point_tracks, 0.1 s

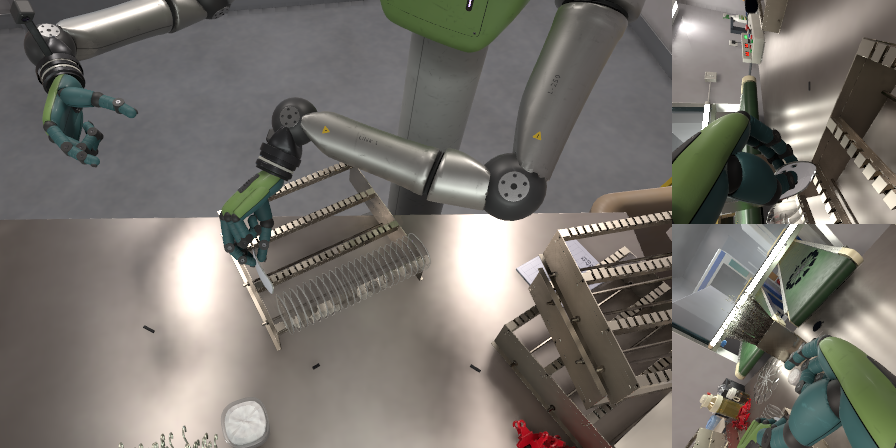R -324 -127 753, 91 38 -18, -42 82 -38, 52, tips 15 1 124, 15 92 125, 6 44 74, -10 40 66, -21 39 59. L -129 51 844, 18 95 26, 94 -24 25, 1, tips 15 -38 124, 23 -54 125, 6 -55 125, -10 -43 56, -22 -42 51. Camera 840, 0 -57 -82
0: (40.7, 105.4, 0.774)
1: (123.0, 115.7, 0.766)
2: (93.4, 153.7, 0.739)
3: (0.015, 0.001, 0.124)
4: (0.015, 0.092, 0.125)
5: (0.006, 0.044, 0.074)
6: (-0.010, 0.040, 0.066)
7: (-0.021, 0.039, 0.059)
10: (237.4, 182.2, 0.813)
11: (260.8, 253.0, 0.847)
12: (247.8, 256.4, 0.841)
13: (0.015, -0.038, 0.124)
14: (0.023, -0.054, 0.125)
15: (0.006, -0.055, 0.125)
16: (-0.010, -0.043, 0.056)
17: (-0.022, -0.042, 0.051)

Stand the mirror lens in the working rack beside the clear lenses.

0: (40.7, 105.4, 0.774)
1: (123.0, 115.6, 0.766)
2: (93.3, 153.8, 0.739)
3: (0.016, 0.001, 0.124)
10: (237.5, 182.3, 0.813)
11: (261.1, 253.1, 0.847)
12: (247.5, 256.7, 0.841)
13: (0.015, -0.037, 0.124)
14: (0.023, -0.056, 0.125)
15: (0.006, -0.056, 0.125)
17: (-0.021, -0.041, 0.051)
